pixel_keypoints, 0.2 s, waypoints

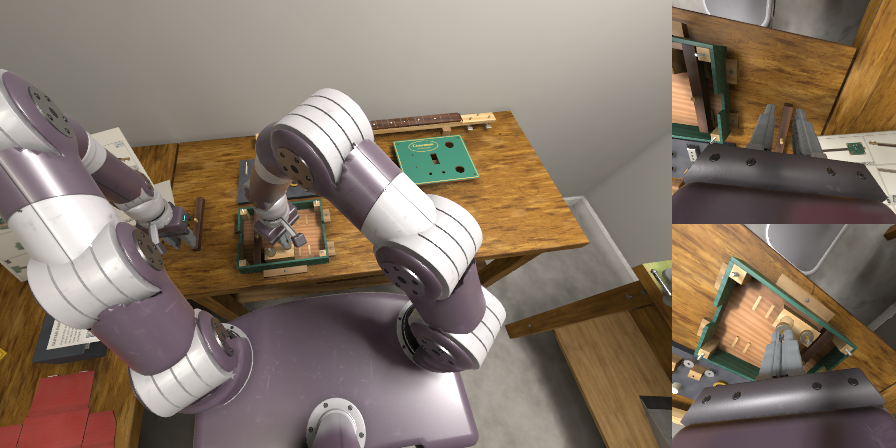R -135 40 758, 1 48 88, -60 70 -38, 5. L -384 44 741, 1 48 88, -99 11 -6, 27. Base. Camera 781, 0 -48 -88

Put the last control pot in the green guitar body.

R438488500450519498445526502 L323489500
